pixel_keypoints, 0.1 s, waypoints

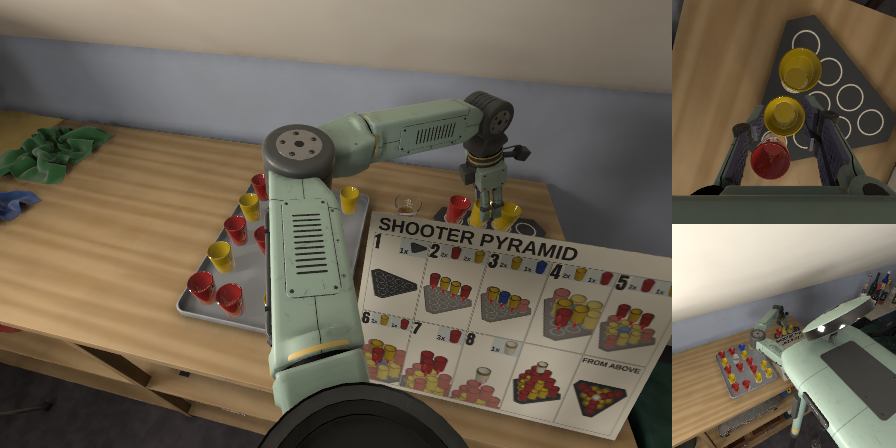R 350 -45 733, 34 61 72, 10 74 -67, 46. Base. Head 12 48. Camera 585, 0 -67 -74

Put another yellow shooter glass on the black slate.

R647416501640455506654488498 B500500500 E497497
